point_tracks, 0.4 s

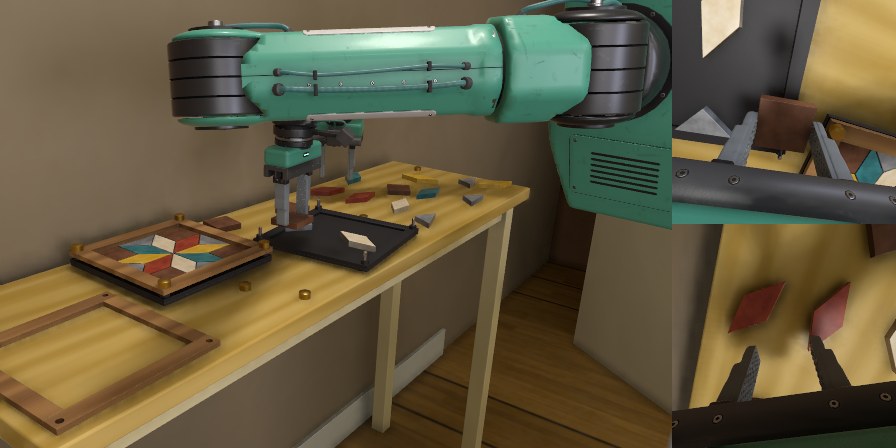R 0 -116 1424, -2 88 47, 99 8 -12, 52. L -75 -19 1108, -4 95 32, -47 27 -84, 53. Base. Camera 1280, 4 -94 -33
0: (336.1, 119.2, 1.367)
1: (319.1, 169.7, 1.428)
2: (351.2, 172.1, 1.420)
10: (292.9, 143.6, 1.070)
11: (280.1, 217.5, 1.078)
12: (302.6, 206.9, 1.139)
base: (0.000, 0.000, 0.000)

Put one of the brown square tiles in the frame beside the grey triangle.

0: (348.2, 113.5, 1.450)
1: (330.4, 160.6, 1.513)
2: (360.8, 161.7, 1.515)
10: (289.7, 146.5, 1.106)
11: (278.9, 217.3, 1.118)
12: (297.8, 208.3, 1.171)
